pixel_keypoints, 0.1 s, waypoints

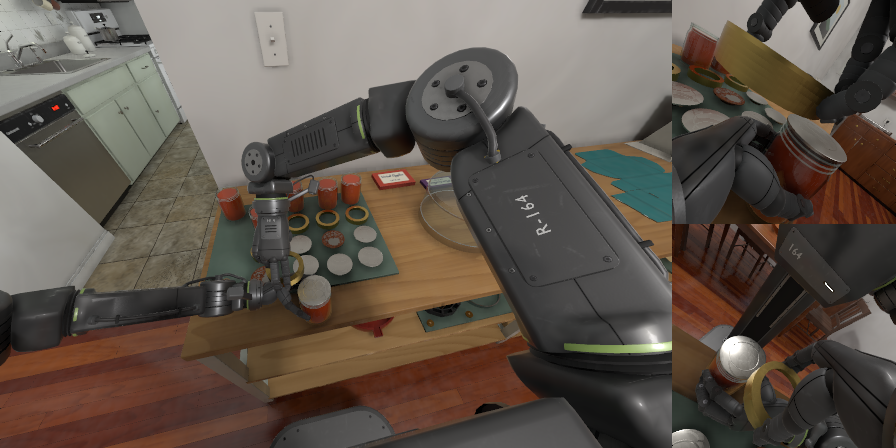R -102 86 454, -2 70 72, 6 72 -69, 69, tips 13 0 105, 20 81 107, 5 81 105, -9 35 47, -18 35 43. L -47 171 497, 86 50 -10, -45 63 -63, 64, tips 13 -2 105, 18 -78 106, 3 -79 105, -11 -78 103, -23 -76 91. Base. Head -11 45. Camera 1281, 0 -71 -71

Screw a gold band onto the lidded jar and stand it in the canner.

R466523480468560469478605496t501533498i499486502m500479497r500500500l501499500 L435566511469633512486595490t500465494i499518500m500509500r500506500l500500500 B501501500 E502500
